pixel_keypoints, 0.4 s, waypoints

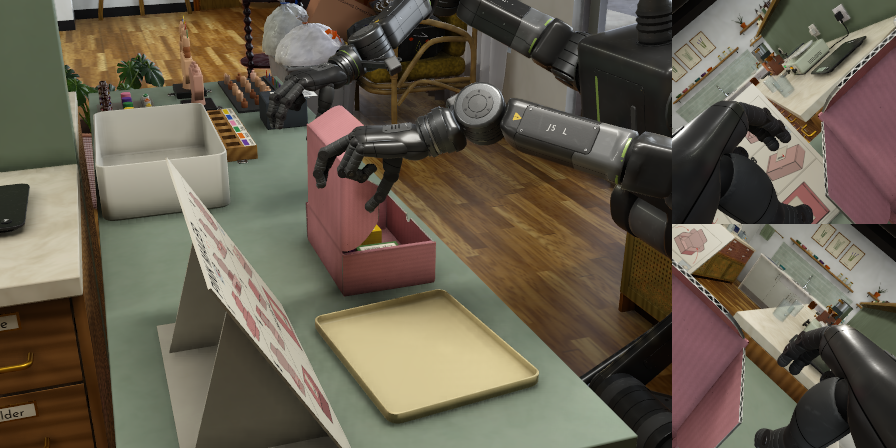R -73 -172 1525, -38 92 7, -71 -24 -66, 65, tips 15 7 125, 23 87 125, 6 87 125, -10 41 65, -21 39 60. L 17 -49 1233, -47 80 38, 88 46 13, 64, tips 15 -7 125, 24 -87 125, 6 -86 125, -10 -40 66, -22 -39 60. Base. Camera 636, -3 -92 -39

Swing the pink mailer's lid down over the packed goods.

R499272480487376477458358483t500508499i500491500m500492500r500500499l500500500 L552337533533455531492421532t500494500i500508500m500508500r500500500l500500500 B500500500
